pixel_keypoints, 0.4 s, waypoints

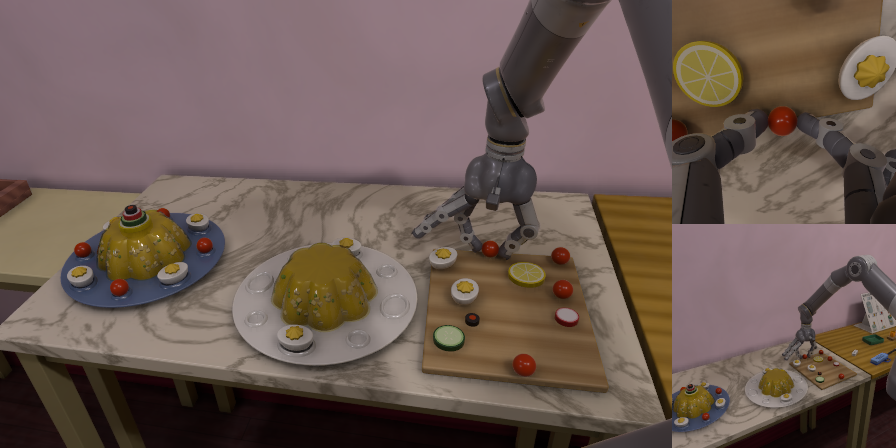R 276 35 947, 3 84 55, -91 -21 37, 28, tips 0 -28 176, 30 124 157, 0 23 179, -30 119 162. Base. Camera 592, -7 -84 -53

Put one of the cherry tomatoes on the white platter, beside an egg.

R656420485657513489639508483t500504499i500489509m500494498r500497502 B500500500
